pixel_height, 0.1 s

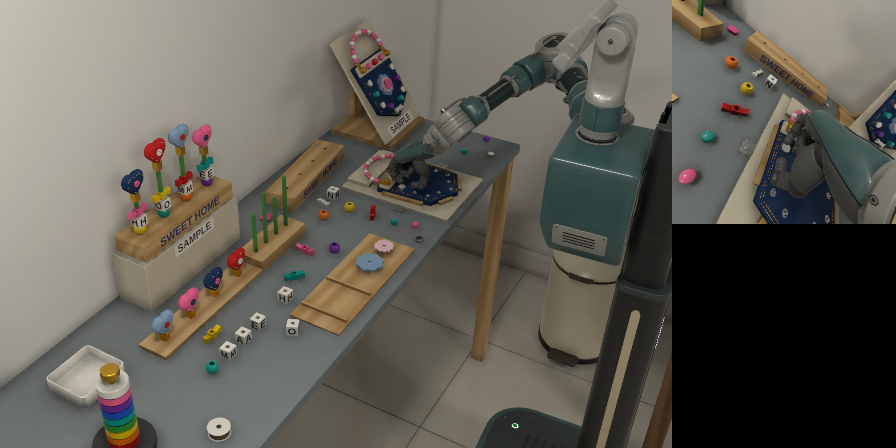R 177 1112 1761, 0 100 0, -85 0 53, 11, tips 18 28 106, 18 65 107, 7 43 74, -10 40 65, -21 39 59. Base. Camera 1155, 0 57 82, 100 0 0

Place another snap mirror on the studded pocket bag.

R411198042500512500501t500500500i500500500m500500500r500500501l500500500 B500500500
